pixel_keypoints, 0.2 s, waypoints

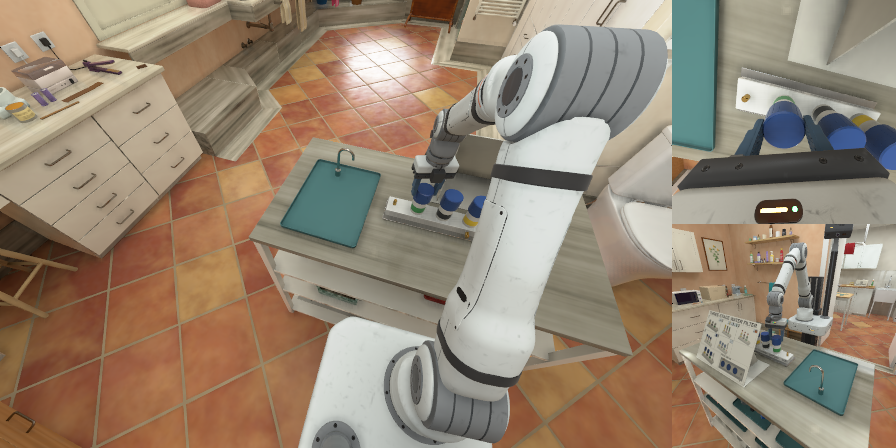R 275 -102 775, 0 59 81, 100 0 1, 55. Camera 1551, 0 -58 -81

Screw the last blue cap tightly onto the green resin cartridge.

R600403499573450499601448500
